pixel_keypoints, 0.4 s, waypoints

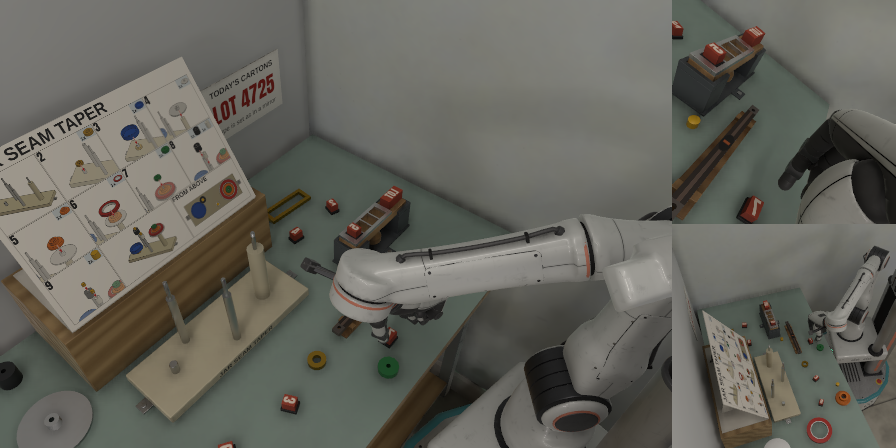R 107 179 1000, 1 71 71, 61 -56 56, 27, tips 22 33 176, 21 101 178, 9 62 105, -14 57 94, -31 55 85. Camera 920, -1 -70 -71

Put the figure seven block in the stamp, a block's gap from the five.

R560588525550659525561638520t500504500i500493499m500500500r500501499l500500500
